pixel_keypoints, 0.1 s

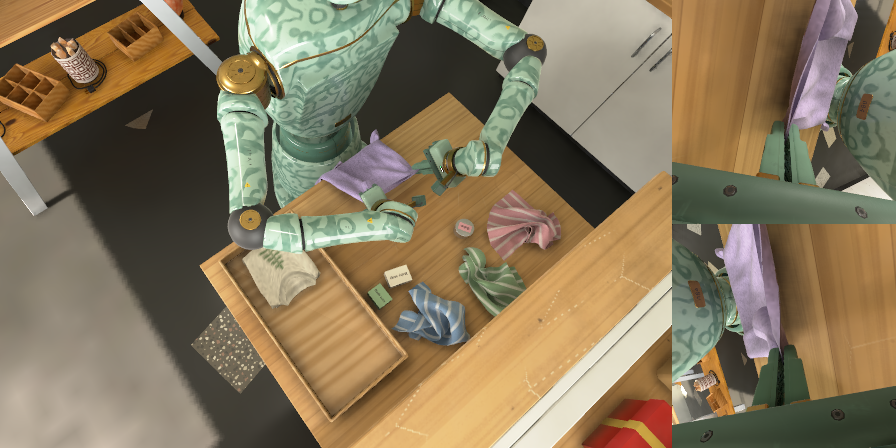R 87 -58 1009, -18 -26 95, 51 80 32, 4. L 218 -148 1048, -49 -2 87, -51 -81 -31, 3. Base. Camera 1011, -1 -34 -94

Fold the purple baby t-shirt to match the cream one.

R547485500532465502536472500 L616411500580411499585426501 B500500500
